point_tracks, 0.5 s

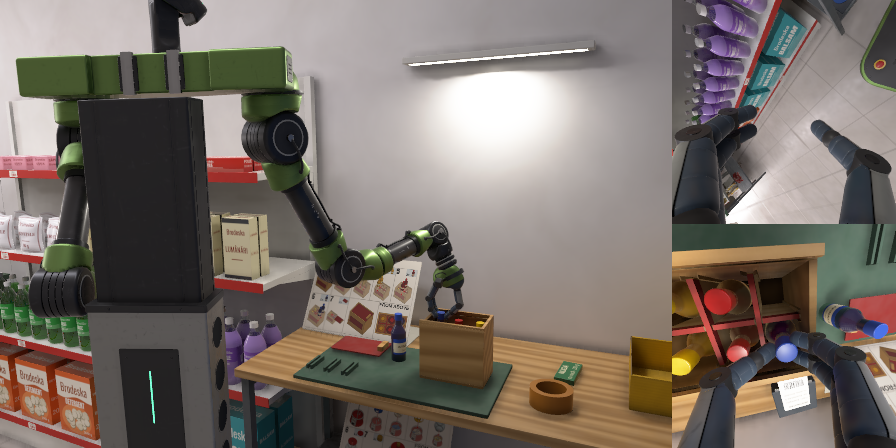R 316 267 1647, -13 96 23, -88 -22 43, 14, tips 0 -16 144, 12 15 146, -12 15 146. L -577 282 1565, -1 74 67, 6 67 -74, 59, tips 0 39 145, 12 -38 146, -12 -38 146. Base. Camera 1487, -3 -99 -16
0: (448.0, 274.4, 1.619)
1: (446.5, 314.0, 1.639)
2: (435.6, 310.7, 1.654)
3: (0.000, -0.016, 0.144)
4: (0.012, 0.015, 0.146)
5: (-0.012, 0.015, 0.146)
10: (120.9, 295.1, 1.484)
11: (128.6, 334.1, 1.536)
12: (134.4, 311.5, 1.595)
13: (0.000, 0.039, 0.145)
14: (0.012, -0.038, 0.146)
15: (-0.012, -0.038, 0.146)
base: (0.000, 0.000, 0.000)

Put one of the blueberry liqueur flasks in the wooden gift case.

0: (448.8, 279.5, 1.618)
1: (444.4, 318.0, 1.644)
2: (437.9, 315.9, 1.653)
3: (0.000, -0.013, 0.143)
4: (0.012, 0.012, 0.145)
5: (-0.012, 0.012, 0.145)
10: (120.7, 295.1, 1.484)
11: (128.4, 334.2, 1.536)
12: (134.3, 311.5, 1.595)
